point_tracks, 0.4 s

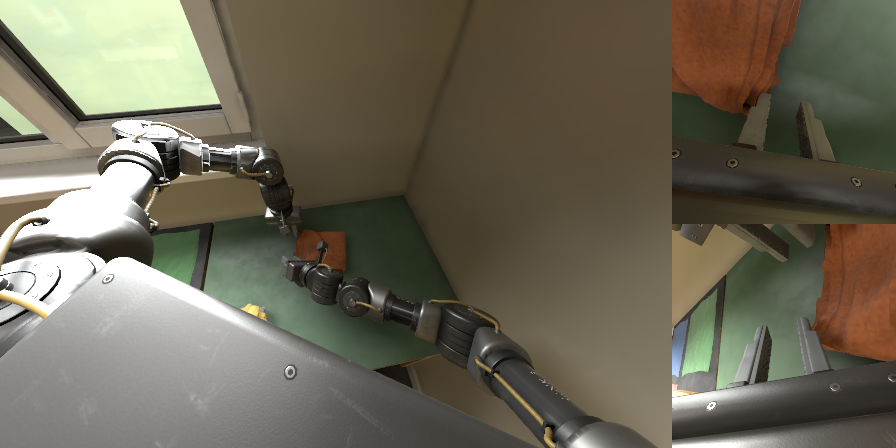R -148 116 723, -60 -19 77, 77 11 63, 28. L -162 32 794, 3 59 80, -100 5 0, 28. Base. Head 22 53. Camera 712, 0 -60 -80
0: (308.2, 272.3, 0.631)
1: (282.3, 258.7, 0.708)
2: (295.7, 258.8, 0.738)
10: (281.8, 210.5, 0.697)
11: (282.7, 232.4, 0.794)
12: (296.2, 231.7, 0.794)
base: (0.000, 0.000, 0.000)
head: (0.385, 0.925)

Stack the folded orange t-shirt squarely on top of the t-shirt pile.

0: (309.6, 272.2, 0.631)
1: (283.5, 258.6, 0.708)
2: (296.8, 258.8, 0.739)
10: (282.9, 210.3, 0.697)
11: (283.4, 232.3, 0.794)
12: (297.0, 231.6, 0.794)
base: (0.000, 0.000, -0.003)
head: (0.382, 0.925)
